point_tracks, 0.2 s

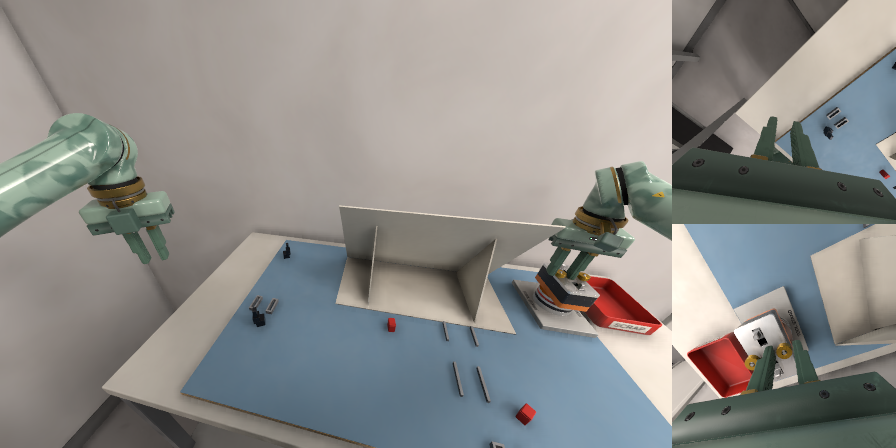R 522 109 518, 0 85 52, -93 -19 31, 26. L -363 61 448, 0 86 52, 93 -20 33, 20. Base. Head -8 31. Camera 492, 0 -86 -52
0: (591.8, 226.2, 0.456)
1: (573.4, 272.7, 0.511)
2: (548.9, 267.7, 0.525)
10: (124.1, 198.8, 0.386)
11: (165.1, 251.1, 0.454)
12: (141.2, 256.0, 0.441)
base: (0.000, 0.000, 0.000)
head: (-0.139, 0.542)

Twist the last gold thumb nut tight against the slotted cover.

0: (592.2, 226.3, 0.455)
1: (570.7, 270.0, 0.518)
2: (551.7, 270.6, 0.517)
10: (123.8, 198.7, 0.385)
11: (164.9, 251.1, 0.454)
12: (140.9, 256.0, 0.441)
